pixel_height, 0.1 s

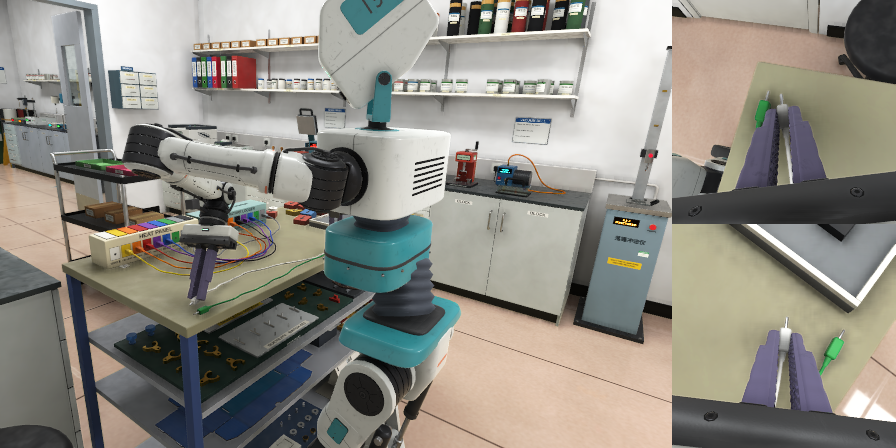R 18 441 1399, 4 87 50, 100 0 -7, 12. L -306 439 876, -7 82 -57, -97 7 22, 12. Base. Camera 471, 1 28 96, 100 -4 0

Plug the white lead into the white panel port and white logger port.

R331224059500491500488 L192281060500517501488
